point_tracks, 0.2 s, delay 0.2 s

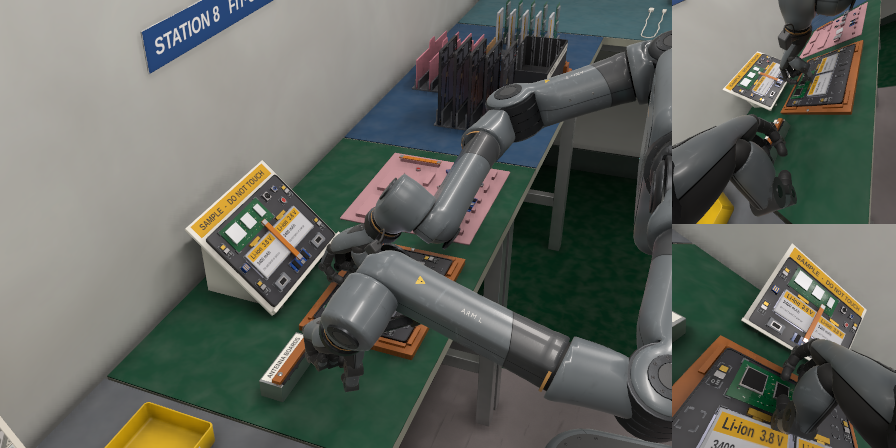R 27 109 1414, 5 85 52, -81 -27 52, 10, tips 17 27 107, 26 64 108, 6 43 72, -13 41 64. L 8 218 1143, 5 84 54, 42 47 -78, 9, tips 17 -28 107, 26 -64 109, 6 -44 74, -13 -40 66. Base. Camera 869, -5 -85 -53
0: (346.9, 226.9, 1.352)
1: (356.9, 286.5, 1.407)
2: (343.2, 281.4, 1.422)
3: (0.017, 0.027, 0.107)
4: (0.026, 0.064, 0.108)
5: (0.006, 0.043, 0.072)
6: (-0.013, 0.041, 0.064)
10: (336.0, 308.9, 1.078)
11: (344.6, 380.3, 1.131)
12: (336.0, 367.7, 1.154)
13: (0.017, -0.028, 0.107)
14: (0.026, -0.064, 0.109)
15: (0.006, -0.044, 0.074)
16: (-0.013, -0.040, 0.066)
base: (0.000, 0.000, 0.000)

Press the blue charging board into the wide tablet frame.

0: (368.9, 196.2, 1.372)
1: (377.5, 255.8, 1.427)
2: (364.2, 251.1, 1.442)
3: (0.017, 0.028, 0.107)
4: (0.026, 0.064, 0.109)
5: (0.006, 0.044, 0.075)
6: (-0.014, 0.041, 0.067)
10: (336.2, 308.9, 1.079)
11: (344.8, 380.4, 1.132)
12: (336.1, 367.7, 1.155)
15: (0.006, -0.044, 0.075)
